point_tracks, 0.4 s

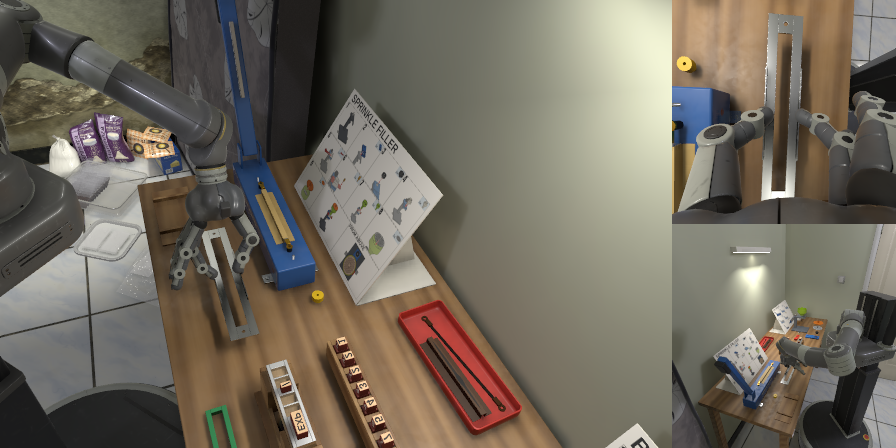R -225 85 1067, 8 96 28, -93 17 -32, 29, tips 0 -27 176, 30 98 175, 0 26 178, -30 98 175. Base. Camera 868, 6 -74 -67
0: (215.2, 207.6, 1.034)
1: (235.7, 262.6, 1.075)
2: (211.5, 267.4, 1.059)
3: (0.000, -0.027, 0.176)
4: (0.030, 0.098, 0.175)
5: (0.000, 0.026, 0.178)
6: (-0.030, 0.098, 0.175)
base: (0.000, 0.000, 0.000)

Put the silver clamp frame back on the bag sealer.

0: (214.0, 191.7, 1.010)
1: (231.3, 249.3, 1.048)
2: (214.0, 252.6, 1.037)
3: (0.000, 0.002, 0.163)
4: (0.030, 0.095, 0.177)
5: (0.000, -0.018, 0.154)
6: (-0.030, 0.094, 0.176)
